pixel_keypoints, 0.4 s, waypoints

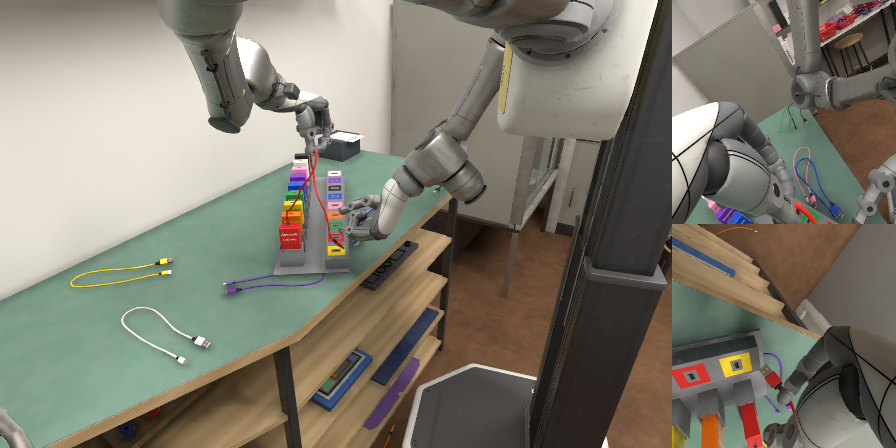R 19 -8 893, -83 4 55, -3 99 -12, 11, tips 15 31 135, 16 70 136, 7 47 80, -11 44 71. L -29 -146 856, 24 80 55, -54 58 -61, 0, tips 19 -45 123, 20 -54 123, 7 -49 68, -11 -46 60. Base. Camera 1373, -4 -88 -48

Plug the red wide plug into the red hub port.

R561489500509484500508502501t500500500i499501499m500500500r500500499 L465302494479392501481384503t505468481i507528476m500500500r500500500 B500500500
